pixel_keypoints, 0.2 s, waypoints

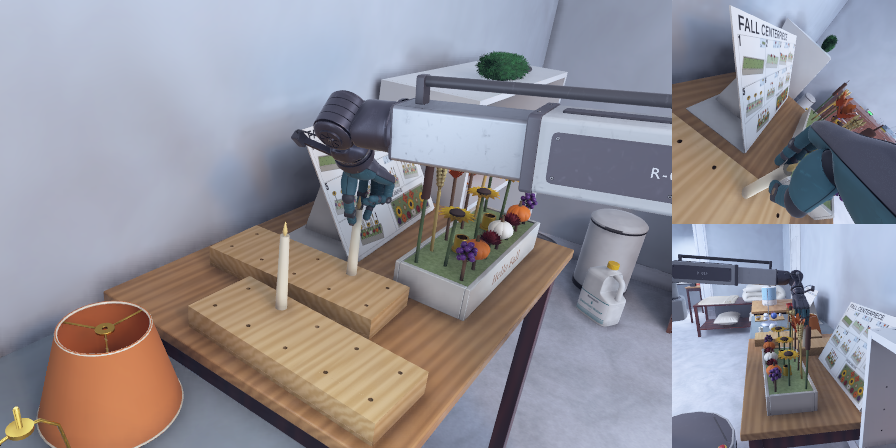R 40 -16 1017, -9 90 43, 55 -32 77, 20, tips 15 31 122, 24 65 123, 6 66 123, -9 31 77, -18 32 69. Base. Camera 579, 9 -90 -42

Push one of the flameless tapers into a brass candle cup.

R528391499516488503525480496t500504500i500495499m500495500r500500501l500500502 B500500500
